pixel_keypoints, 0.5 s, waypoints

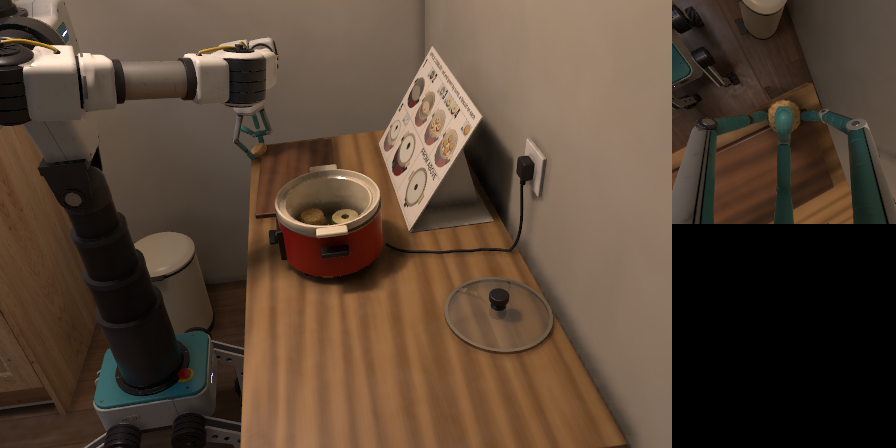R -203 -207 1653, 14 66 73, 73 -57 37, 63, tips 0 -35 200, 31 18 200, 38 -22 122. Camera 807, -9 -81 -58

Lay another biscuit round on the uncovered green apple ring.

R416336500417397502436378498t500507500i494496500m500501500
